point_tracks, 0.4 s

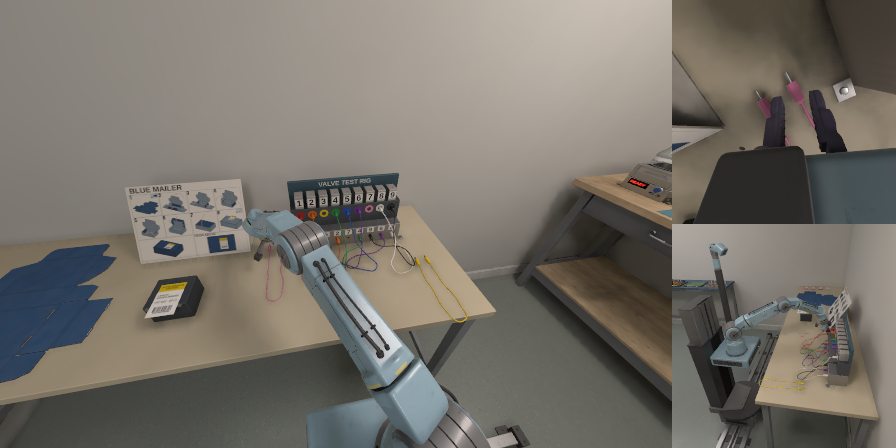R -254 75 935, 5 40 91, 99 7 -8, 26. Base. Camera 672, 0 -79 -61
0: (264.4, 230.3, 0.825)
1: (268.8, 240.6, 0.937)
2: (279.4, 241.5, 0.933)
base: (0.000, 0.000, 0.000)

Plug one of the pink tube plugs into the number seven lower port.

0: (266.5, 235.5, 0.841)
1: (270.1, 245.1, 0.952)
2: (280.6, 245.7, 0.950)
